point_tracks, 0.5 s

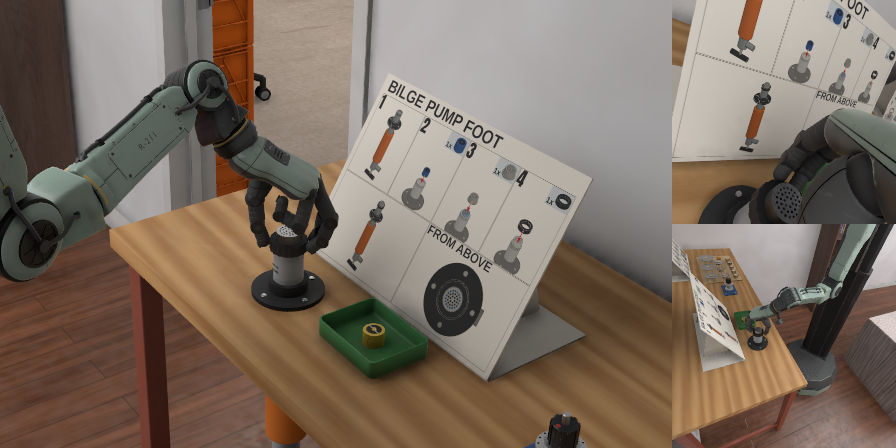R -68 18 1626, -2 87 49, 100 6 -7, 53, tips 16 19 149, 31 91 149, 8 91 150, -14 52 67. Base. Camera 918, 3 -87 -50
0: (287.8, 160.9, 1.567)
1: (263.4, 233.7, 1.628)
2: (313.1, 236.6, 1.623)
3: (0.016, 0.019, 0.149)
4: (0.031, 0.091, 0.149)
5: (0.008, 0.091, 0.150)
6: (-0.014, 0.052, 0.067)
base: (0.000, 0.000, 0.000)

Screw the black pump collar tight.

0: (269.4, 115.2, 1.505)
1: (237.5, 192.2, 1.567)
2: (303.7, 196.0, 1.560)
3: (0.019, 0.010, 0.148)
4: (0.031, 0.103, 0.150)
5: (0.008, 0.101, 0.150)
6: (-0.013, 0.050, 0.077)
